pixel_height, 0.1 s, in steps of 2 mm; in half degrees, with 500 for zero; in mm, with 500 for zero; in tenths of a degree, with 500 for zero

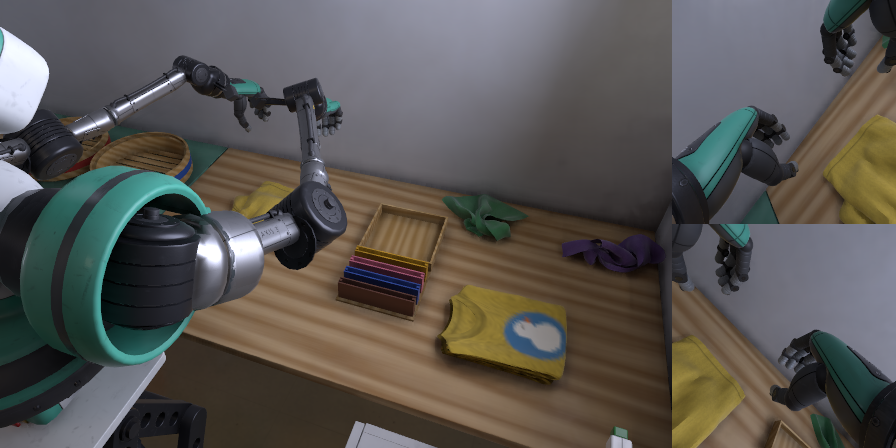R -62 629 1048, 8 99 15, 14 -16 98, 34, tips 15 22 124, 21 71 125, 4 72 125, -12 72 122, -28 74 109. L -217 623 1127, 9 98 16, -70 18 -69, 34, tips 15 -22 125, 21 -71 125, 4 -71 125, -12 -72 122, -28 -74 109. Base. Camera 1680, -2 65 76, 100 3 0

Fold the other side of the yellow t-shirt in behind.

R318139524t500500500i500500500m500500500r500501500l500500500 L255121526500500500499t500500500i501501500m500500500r500500500l500500500 B500500500
